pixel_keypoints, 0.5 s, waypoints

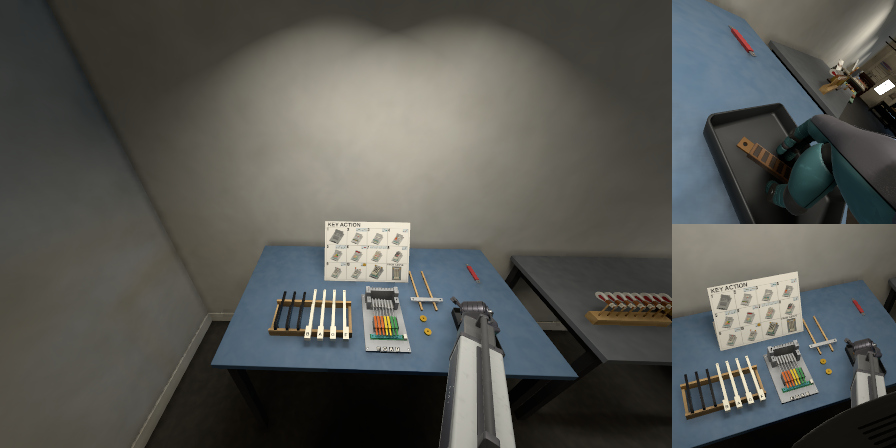R 559 429 895, 0 83 56, 94 -18 27, 38, tips 15 19 122, 24 72 123, 6 72 123, -8 30 75, -17 30 65. Base. Camera 872, 0 -83 -56

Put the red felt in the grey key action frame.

R658604438641638445650632442t500503500i500500500m500500500r499501503l499502506 B500500500
